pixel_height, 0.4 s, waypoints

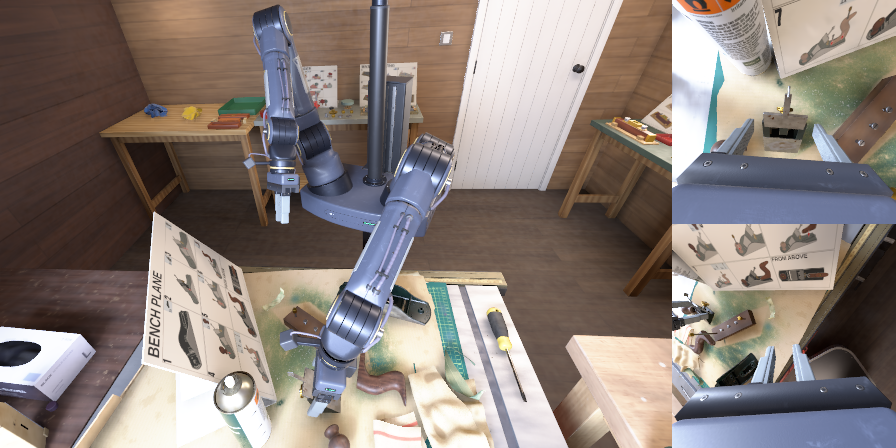R -169 478 685, -8 90 -42, -54 32 78, 24. L -68 613 300, -34 94 1, 4 0 100, 84. Base. Camera 670, -3 59 80, 100 5 0

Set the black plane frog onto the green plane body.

R281217192500500500500 L315384057 B500500500
